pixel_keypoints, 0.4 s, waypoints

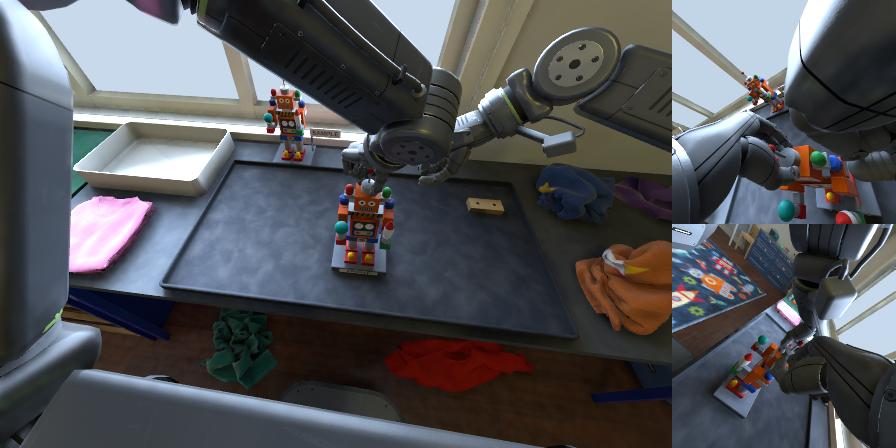R 152 -70 416, -9 60 79, -99 -14 0, 0, tips 29 55 86, 17 35 53, 4 34 53, -8 31 50, -18 32 46. L 58 -69 446, 1 62 79, 39 72 -57, 21, tips 13 -23 104, 20 -57 105, 5 -57 104, -8 -34 51, -18 -33 46. Base. Camera 555, 0 -61 -79

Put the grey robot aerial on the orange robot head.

R625332498596436499584434499t500500500i500500500m501500500r500500500l500499501 L540346501533449509530433492t500492498i500505499m500503500r500499498l500498497 B500500500
